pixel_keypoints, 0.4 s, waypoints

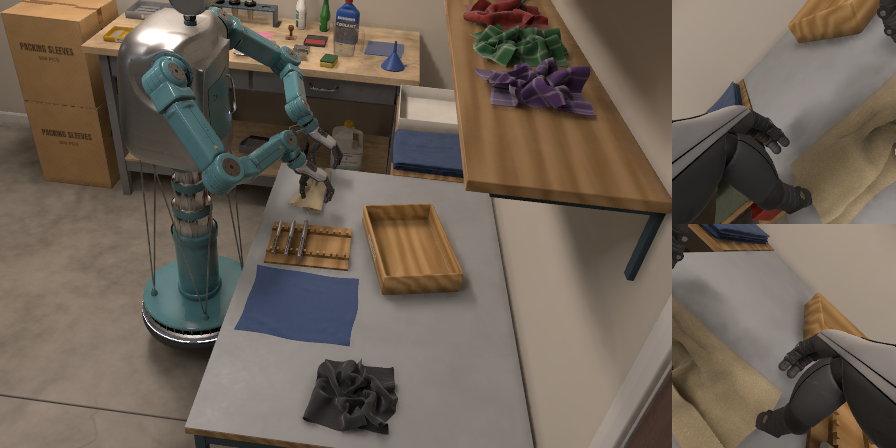R -69 -91 1980, -5 80 59, 99 12 -7, 60, tips 15 10 124, 21 84 125, 4 84 125. L -42 -216 2152, -6 80 60, -99 -13 7, 60, tips 15 -9 124, 21 -85 126, 4 -84 125. Base. Camera 1960, 6 -80 -59

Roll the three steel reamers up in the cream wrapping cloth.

R479426510466469510490473510t500500500i500500500m500500500 L489378510474419510499424510t500500500i500500500m500500500 B500500500
